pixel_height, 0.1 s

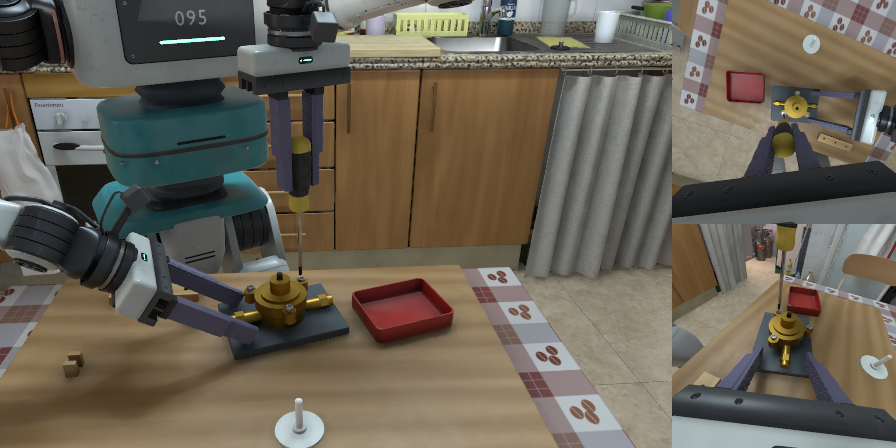R -129 441 609, 75 60 28, 35 0 -94, 76. L -48 265 665, 0 100 -1, -83 -1 -55, 28. Base. Camera 484, 0 45 89, 100 0 0

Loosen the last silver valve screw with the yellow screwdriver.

R237319033499500502500 L298177218500558499472 B500500500
